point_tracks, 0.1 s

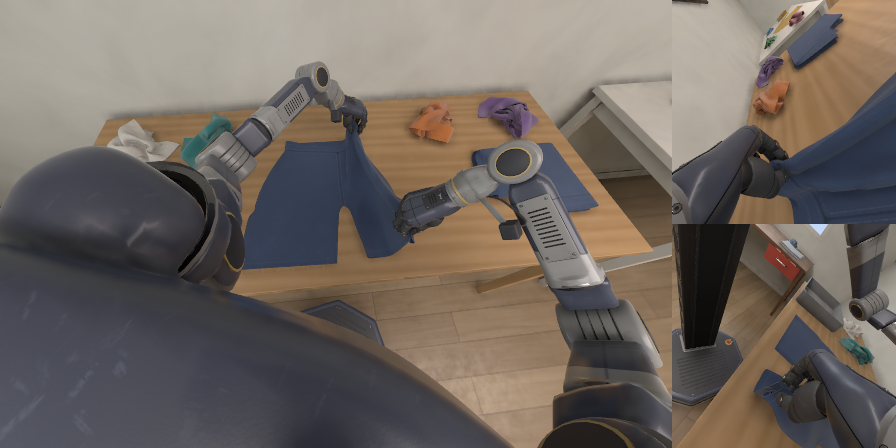R 181 19 533, 3 45 89, -99 11 -2, 0, tips 14 45 122, 17 61 126, 3 59 125, -13 54 122, -28 55 109. L 61 -310 760, 3 37 93, -95 31 -9, 0, tips 11 -46 122, 20 -58 126, 4 -60 126, -13 -51 122, -28 -53 109. Base. Head 29 63. Camera 1422, 0 -45 -89
0: (428.1, 204.6, 0.425)
1: (415.2, 230.5, 0.533)
2: (406.7, 231.5, 0.532)
3: (0.014, 0.045, 0.122)
4: (0.017, 0.061, 0.126)
5: (0.003, 0.059, 0.125)
6: (-0.013, 0.054, 0.122)
7: (-0.028, 0.055, 0.109)
10: (354.5, 100.6, 0.649)
11: (350.1, 132.4, 0.759)
12: (355.6, 130.8, 0.761)
13: (0.011, -0.046, 0.122)
14: (0.020, -0.058, 0.126)
15: (0.004, -0.060, 0.126)
16: (-0.013, -0.051, 0.122)
17: (-0.028, -0.053, 0.109)
base: (0.000, 0.000, 0.000)
head: (0.498, 1.100)

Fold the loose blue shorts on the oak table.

0: (417.3, 200.7, 0.408)
1: (407.1, 228.3, 0.515)
2: (398.4, 229.3, 0.515)
3: (0.019, 0.073, 0.106)
4: (0.020, 0.038, 0.117)
5: (0.004, 0.050, 0.121)
6: (-0.012, 0.053, 0.122)
7: (-0.028, 0.056, 0.109)
10: (349.0, 98.8, 0.640)
11: (346.3, 130.6, 0.751)
12: (352.0, 128.9, 0.752)
13: (0.020, -0.074, 0.106)
14: (0.019, -0.036, 0.116)
15: (0.005, -0.047, 0.120)
